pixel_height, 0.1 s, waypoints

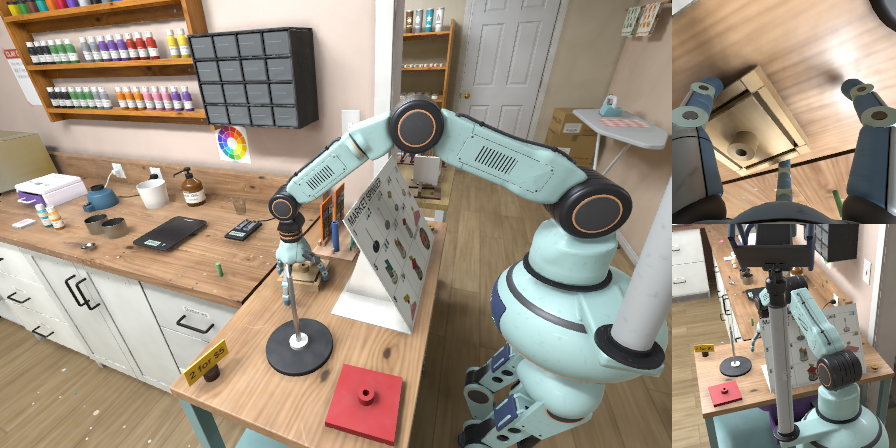R -136 579 703, 0 100 0, -96 0 -26, 141, tips 0 -80 146, 66 38 147, -68 40 146. Base. Camera 603, -2 49 87, 100 5 0

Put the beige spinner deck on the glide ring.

R297281025500500500499t500498500i497498500m499500500 B500500500
